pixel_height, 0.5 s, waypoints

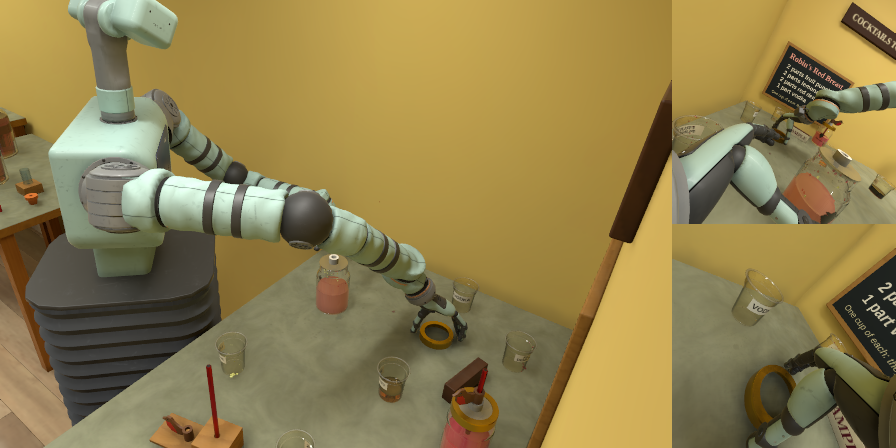R 257 742 801, -1 100 0, 100 1 -10, 81, tips 13 -10 103, 18 89 104, 4 90 105. L 42 662 980, -20 24 -95, -98 1 20, 81, tips 13 20 97, 18 -99 99, 3 -100 99. Camera 759, 2 51 86, 100 -5 0

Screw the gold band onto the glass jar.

R436332014500500500500t500499500i500500500m500499500 L340252097t500500500i500500500m500499500
